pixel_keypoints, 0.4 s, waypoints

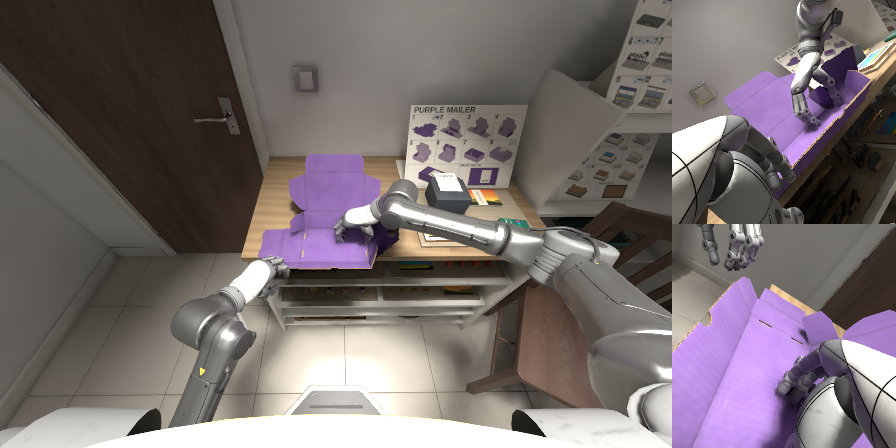R 56 53 784, -2 64 77, -97 -20 15, 59, tips 13 13 133, 25 88 135, 6 88 135, -12 89 131. L -155 155 662, 20 29 94, -41 89 -18, 26, tips 15 -30 134, 25 -72 135, 6 -72 135, -11 -72 131. Base. Head 0 50. Camera 1472, 0 -64 -76

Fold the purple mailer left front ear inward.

R519489511528530509504522509t500501501i500500500m500499500r500500500 L430576546442599531450572542t500501499i500499500m500500500 B500500500 E501500
